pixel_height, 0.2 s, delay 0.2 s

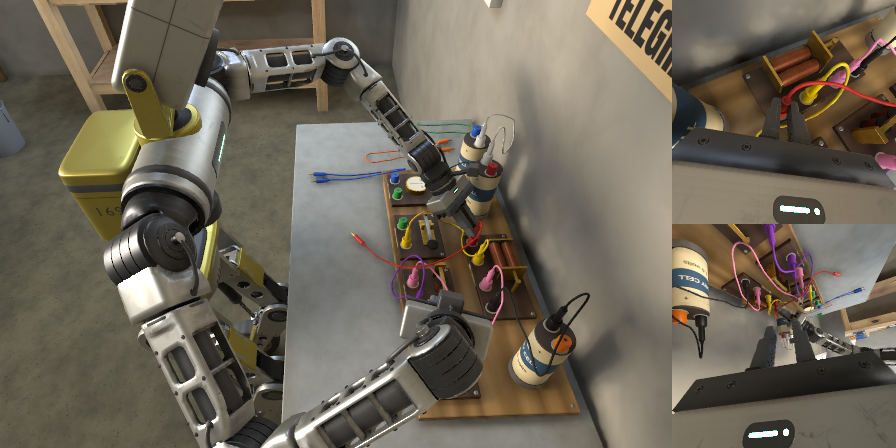R 159 586 341, 23 67 71, -95 1 30, 24. L 309 770 655, 58 67 -46, -62 1 -78, 11. Base. Camera 845, -1 75 66, 100 2 0

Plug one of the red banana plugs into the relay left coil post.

R444305259500500500500 L472227077501500501490 B500500500
